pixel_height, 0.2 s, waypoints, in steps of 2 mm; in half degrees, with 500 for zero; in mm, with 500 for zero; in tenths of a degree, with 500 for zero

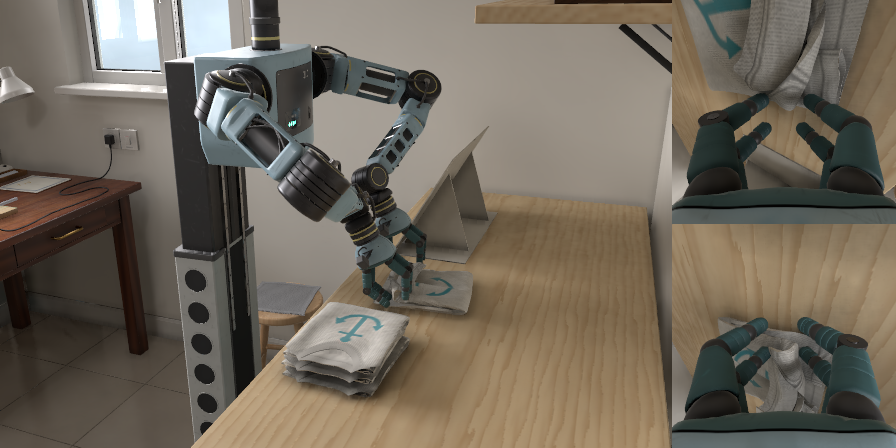R 116 626 1296, 44 88 -15, -85 47 25, 29, tips 19 -24 131, 19 22 131, -19 25 130, -19 -23 131. L 168 626 1476, 44 89 -15, -85 46 25, 35, tips 18 28 131, 19 -23 131, -19 -23 131, -19 22 131. Base. Camera 1483, -1 34 94, 100 2 0

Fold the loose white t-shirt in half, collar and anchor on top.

R395293429502500505523t500490500i500512500m500510501r500487500 L411259430502500505521t500507500i500488500m500489500r500512500
